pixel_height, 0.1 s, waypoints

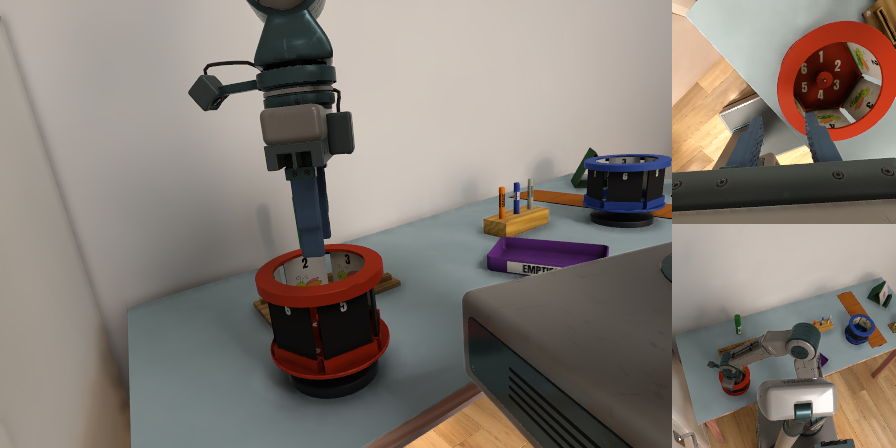R -33 108 351, -2 100 0, 9 0 100, 42. Camera 311, -3 27 96, 99 12 0

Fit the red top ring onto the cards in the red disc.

R340215221501500500500
